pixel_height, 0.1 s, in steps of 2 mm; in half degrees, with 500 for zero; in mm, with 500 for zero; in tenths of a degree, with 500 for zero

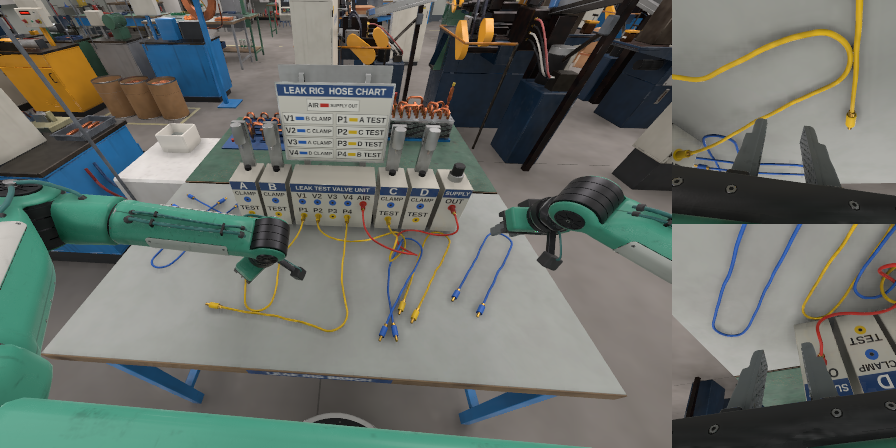R 416 447 415, 3 86 51, -100 0 7, 35. L -216 546 372, -42 87 26, -54 0 -84, 34. Base. Camera 1461, 0 71 70, 100 0 0

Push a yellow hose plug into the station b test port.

R504230507500500500500 L233283452500477501500 B500500500
